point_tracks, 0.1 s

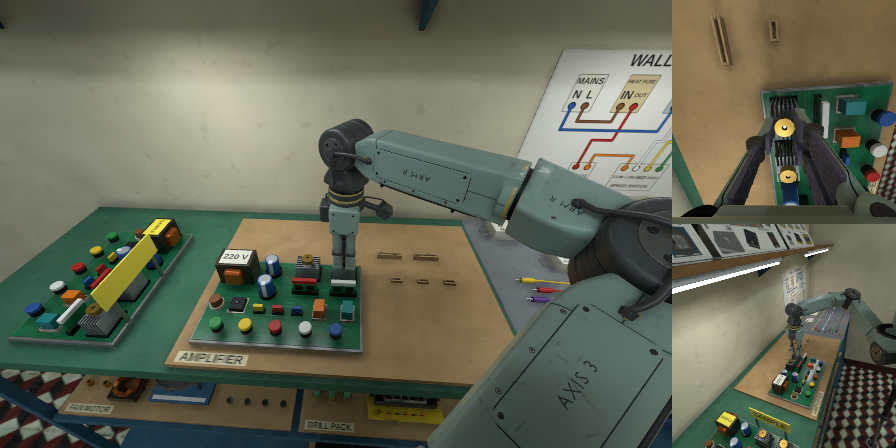R 19 69 585, 0 79 62, -13 61 -78, 22. Base. Head 4 38. Camera 504, 0 -79 -62
0: (344.8, 209.3, 0.511)
1: (344.8, 248.6, 0.602)
2: (342.7, 262.5, 0.569)
base: (0.000, 0.000, 0.000)
head: (0.068, 0.663)

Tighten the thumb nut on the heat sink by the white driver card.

0: (344.3, 209.3, 0.511)
1: (343.9, 250.2, 0.598)
2: (342.3, 260.6, 0.573)
